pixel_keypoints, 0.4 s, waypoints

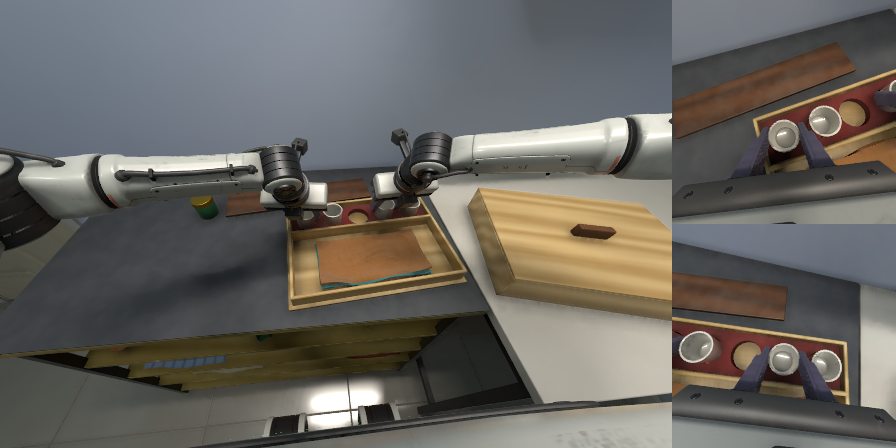R 133 -51 616, -8 22 97, 99 -12 11, 50. L -80 -24 595, 2 22 98, 100 3 -2, 51. Base. Camera 472, 0 -67 -74

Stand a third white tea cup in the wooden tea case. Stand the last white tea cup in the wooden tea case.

R563447502532474500561469503 L461464501485485500453484501 B500500500
